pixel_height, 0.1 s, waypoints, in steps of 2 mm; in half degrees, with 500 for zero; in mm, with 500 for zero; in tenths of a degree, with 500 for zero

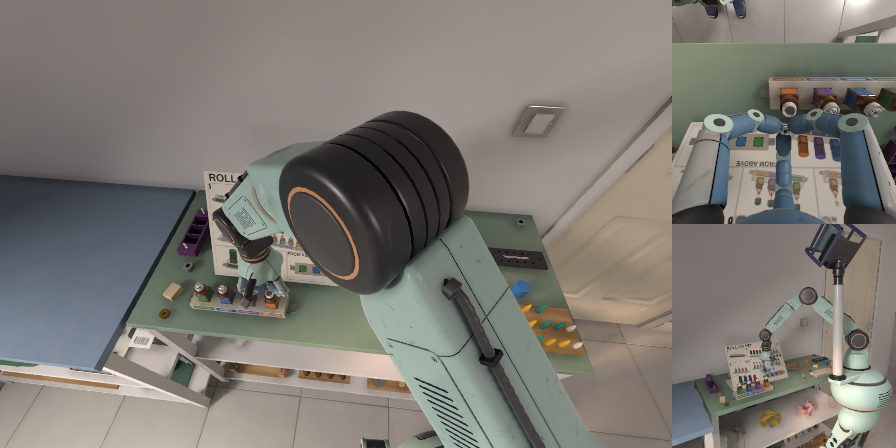R -156 643 318, 1 100 -1, -81 1 59, 11, tips 0 -13 133, 13 7 131, -11 6 133. Base. Camera 1562, 0 78 62, 100 0 0

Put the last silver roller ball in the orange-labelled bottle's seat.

R267288453500500501497t500501499i498498499m502499499 B500500500
